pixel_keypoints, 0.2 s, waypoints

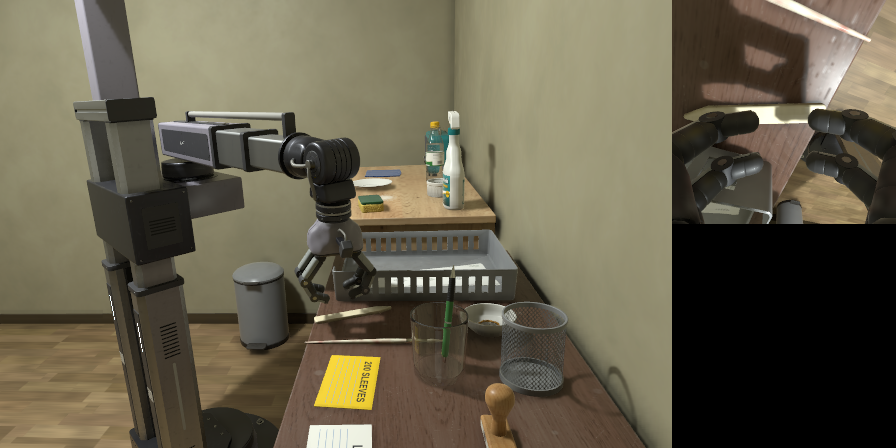R 1 130 875, 3 94 33, -96 12 -24, 34, tips 18 -25 130, 18 25 131, -18 25 130, -18 -25 130. Camera 402, -6 -96 -27

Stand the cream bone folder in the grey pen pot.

R498536510515624509486632509t500500501i500499500m500500500r500500500
